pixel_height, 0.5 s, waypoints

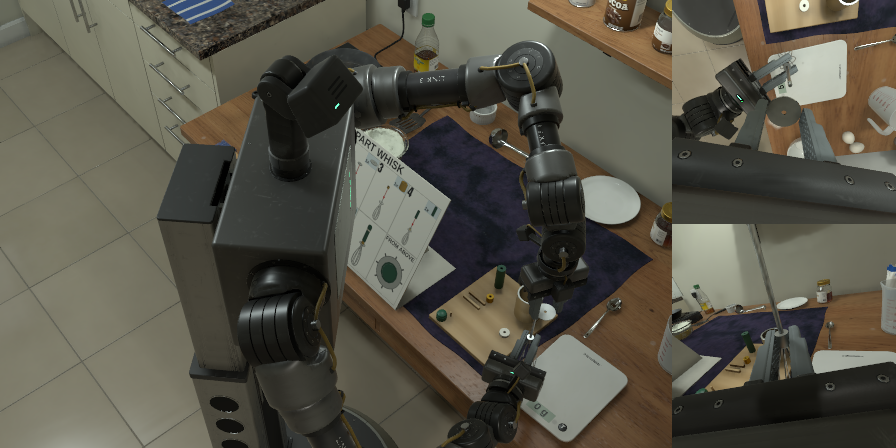R 336 1411 963, 47 2 88, 88 1 -47, 13. L 343 1271 936, 1 100 0, 95 -1 30, 38. Base. Camera 1570, -3 74 67, 100 4 0

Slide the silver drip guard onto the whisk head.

R529338159500500500487 L540302294500500500463 B500500500
